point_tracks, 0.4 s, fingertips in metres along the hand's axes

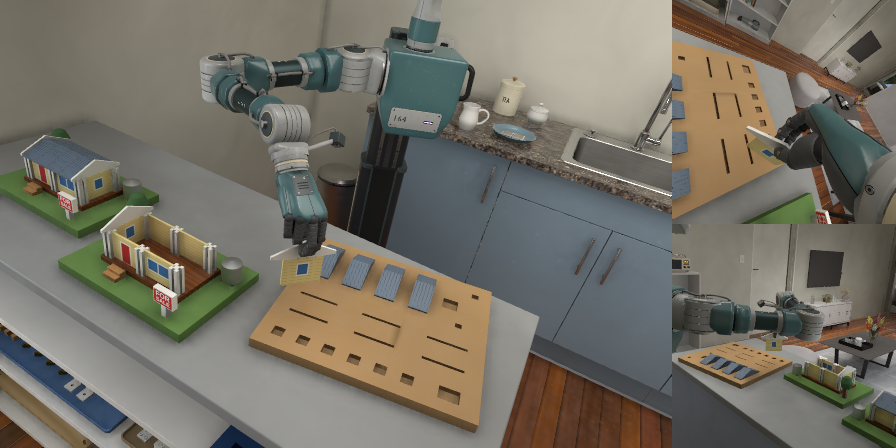R -55 42 874, -13 86 50, 46 50 -74, 2, tips 15 37 125, 24 55 125, 6 54 125, -10 41 62, -22 40 56. Base. Camera 1538, 15 -84 -53
0: (311.9, 186.8, 0.814)
1: (302.2, 242.7, 0.882)
2: (307.3, 249.2, 0.865)
3 thumb: (0.015, 0.037, 0.125)
4 index: (0.024, 0.055, 0.125)
5 middle: (0.006, 0.054, 0.125)
6 ring: (-0.010, 0.041, 0.062)
7 little: (-0.022, 0.040, 0.056)
base: (0.000, 0.000, 0.000)

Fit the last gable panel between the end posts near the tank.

0: (251.8, 165.5, 0.811)
1: (246.1, 223.5, 0.877)
2: (252.6, 228.4, 0.866)
3 thumb: (0.015, 0.042, 0.124)
4 index: (0.023, 0.054, 0.125)
5 middle: (0.006, 0.051, 0.124)
6 ring: (-0.010, 0.041, 0.063)
7 little: (-0.021, 0.040, 0.056)
